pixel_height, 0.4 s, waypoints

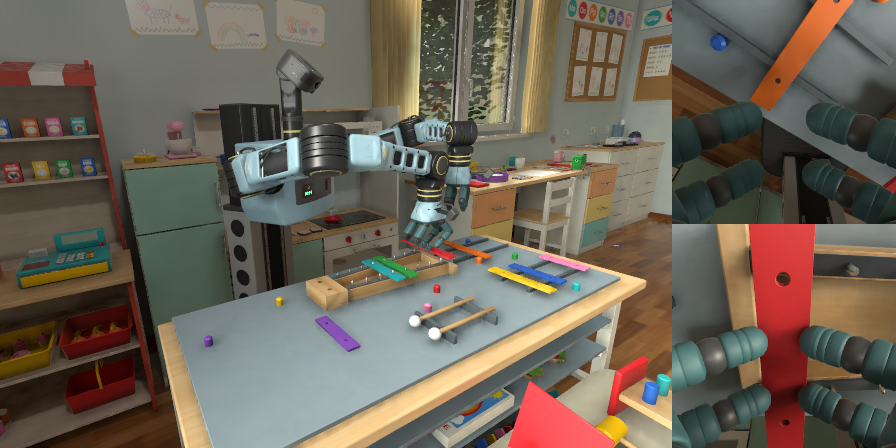R 224 329 884, 0 100 1, -86 1 -51, 15, tips 19 -15 109, 19 15 109, -19 16 109, -19 -15 109. L 339 265 1018, 1 100 0, -42 0 -91, 20, tips 19 18 109, 19 -18 109, -19 -19 109, -19 18 109. Base. Camera 390, -1 27 96, 100 4 0

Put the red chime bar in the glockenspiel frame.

R426250061500500500485t500507495i500489493m500490493r500510493 L455211126500500500499t500500500i500499500m500500500r500500500 B500500500
